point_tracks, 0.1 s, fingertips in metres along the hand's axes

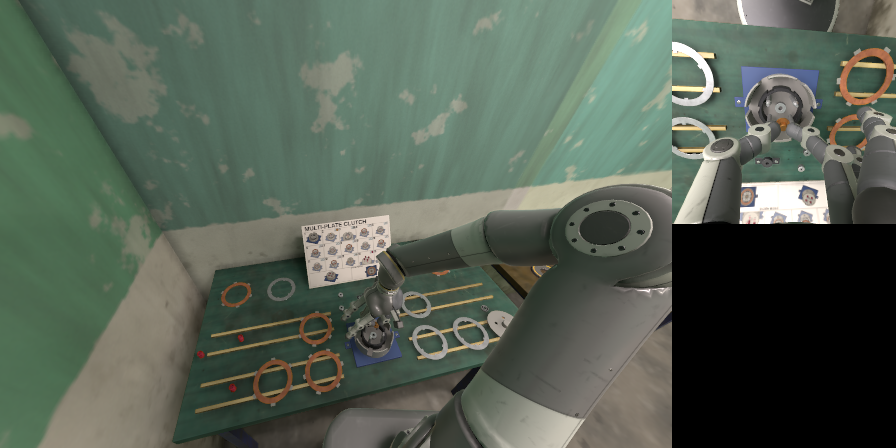R 134 321 766, -7 79 61, -98 7 -20, 6, tips 0 -17 176, 30 102 172, 0 13 178, -30 102 172. Base. Camera 866, 0 -78 -63
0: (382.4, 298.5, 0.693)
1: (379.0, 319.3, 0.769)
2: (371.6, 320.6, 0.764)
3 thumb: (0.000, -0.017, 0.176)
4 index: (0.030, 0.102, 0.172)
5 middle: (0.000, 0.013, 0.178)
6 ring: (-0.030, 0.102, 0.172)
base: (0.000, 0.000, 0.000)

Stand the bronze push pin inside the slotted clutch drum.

0: (381.5, 302.7, 0.706)
1: (377.4, 322.7, 0.782)
2: (371.8, 323.6, 0.777)
3 thumb: (0.000, -0.013, 0.174)
5 middle: (0.000, 0.006, 0.176)
